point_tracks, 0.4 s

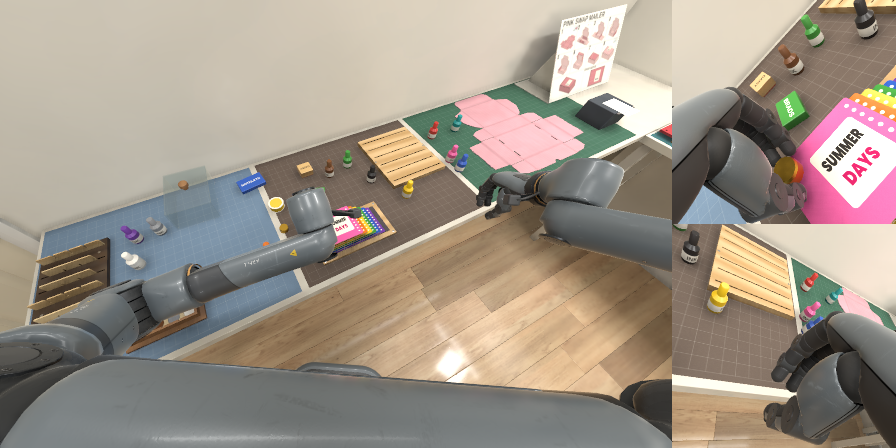R 366 -39 613, -1 56 83, -1 -83 56, 21, tips 17 28 123, 25 66 125, 6 66 124, -13 40 67. L -47 -14 681, 1 53 85, 16 83 -53, 27, tips 17 -24 123, 25 -68 125, 6 -68 125, -13 -41 66. Base. Head 4 56. Camera 640, 0 -56 -83
0: (516.3, 170.7, 0.514)
1: (489.2, 213.7, 0.602)
2: (483.4, 200.2, 0.625)
3: (0.017, 0.028, 0.123)
4: (0.025, 0.066, 0.125)
5: (0.006, 0.066, 0.124)
6: (-0.013, 0.040, 0.067)
10: (314.1, 189.0, 0.579)
11: (318.8, 225.2, 0.668)
12: (316.5, 210.7, 0.693)
13: (0.017, -0.024, 0.123)
14: (0.025, -0.068, 0.125)
15: (0.006, -0.068, 0.125)
16: (-0.013, -0.041, 0.066)
base: (0.000, 0.000, 0.000)
head: (0.068, 0.977)

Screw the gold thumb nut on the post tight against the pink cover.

0: (516.1, 170.7, 0.514)
1: (489.1, 213.7, 0.602)
2: (483.3, 200.2, 0.625)
5: (0.006, 0.067, 0.124)
10: (315.3, 189.1, 0.580)
11: (319.1, 221.6, 0.676)
12: (316.4, 214.3, 0.688)
13: (0.018, -0.039, 0.120)
14: (0.025, -0.060, 0.123)
15: (0.006, -0.061, 0.123)
16: (-0.013, -0.041, 0.063)
